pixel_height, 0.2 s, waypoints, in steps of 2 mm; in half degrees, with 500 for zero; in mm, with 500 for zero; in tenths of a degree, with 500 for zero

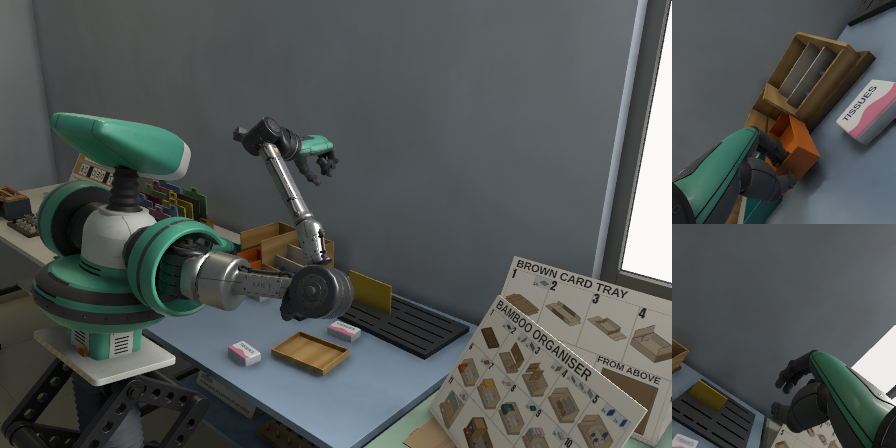R -28 350 1316, 33 87 37, 57 -50 65, 18, tips 15 30 124, 24 63 125, 7 63 125, -10 41 66, -21 39 59. L -343 784 1795, -1 91 42, -72 28 -64, 3, tips 16 -36 125, 25 -54 125, 6 -55 125, -10 -43 56, -22 -41 51. Base. Camera 1605, 0 33 94, 100 -1 0

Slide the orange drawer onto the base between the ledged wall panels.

R321175627500500501499t500501500m500499500r500500500l501501500 L241261410500501500497t503483494i496511495m499507497r500501500l500500500 B500500501
